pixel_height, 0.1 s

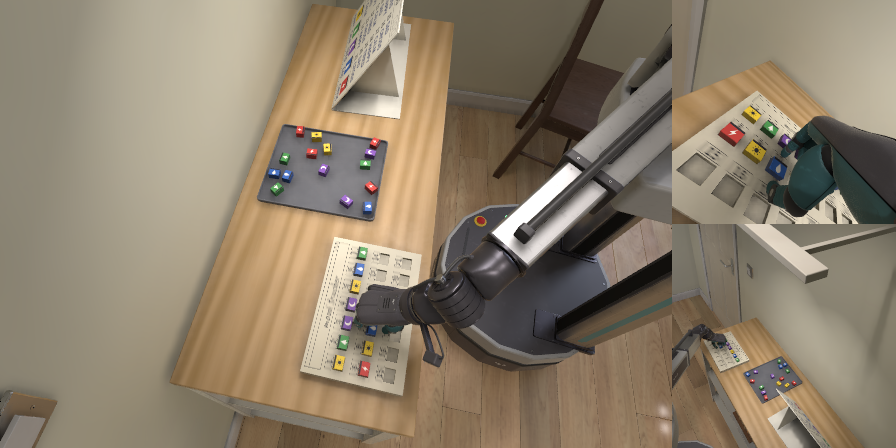R 84 816 225, 0 100 1, -97 0 22, 18, tips 15 22 121, 16 75 123, 7 34 80, -8 30 72, -18 31 66. Base. Camera 855, 1 87 49, 100 -1 0

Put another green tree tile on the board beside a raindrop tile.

R372324049500500500500t500500500i500498500m500501505r499501503l500502502
